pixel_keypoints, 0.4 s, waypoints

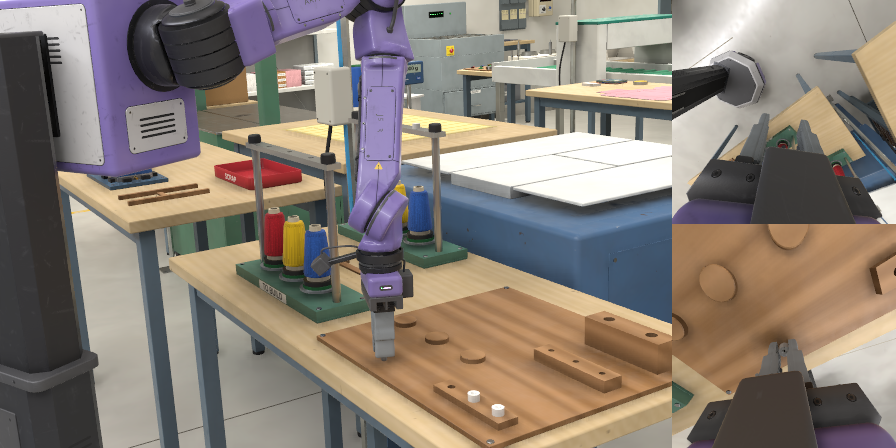R 72 184 1326, 5 97 24, 10 24 -97, 14. L -462 -243 1754, 6 97 25, 36 -25 90, 41. Base. Camera 534, -6 -97 -25

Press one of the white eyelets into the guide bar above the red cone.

R542548496544658491547665501 L261226500 B500500500
